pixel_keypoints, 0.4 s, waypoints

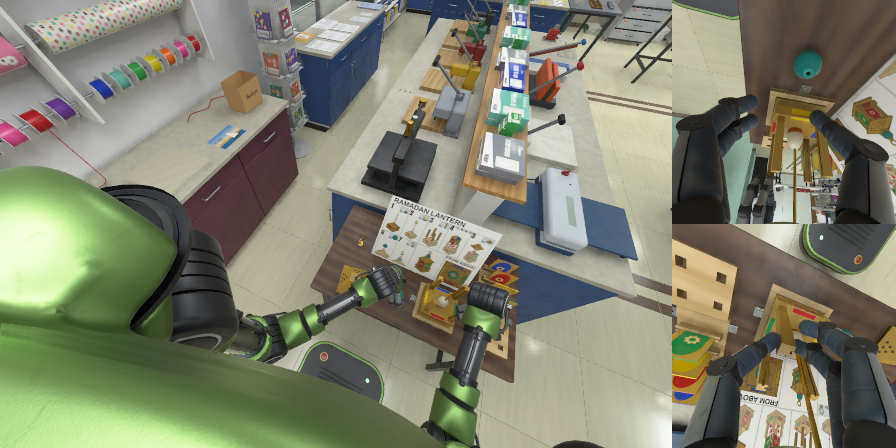R 431 299 759, -5 51 86, -100 1 -7, 14, tips 0 -12 145, 12 24 146, -12 13 148. L 236 252 843, 38 63 68, 32 -78 54, 55, tips 0 37 145, 12 -36 147, -12 -36 146. Base. Camera 984, 0 -55 -83

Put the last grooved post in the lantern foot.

R649623513630634510625635512t500506498i500500500m500490496 L556578500565585504561618496t500500500i500500500m500500500 B500500500
